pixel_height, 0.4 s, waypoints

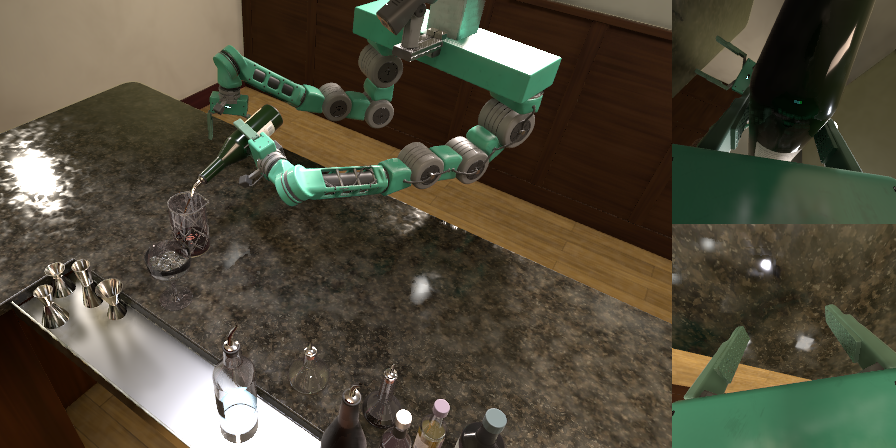R -281 901 1436, -6 99 -8, -100 -6 -1, 104. L -194 725 1172, -62 -7 78, -18 -96 -23, 68. Base. Camera 954, 5 66 75, 100 -7 0

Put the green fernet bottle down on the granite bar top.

R228136053 L247151169471500524486 B500500500
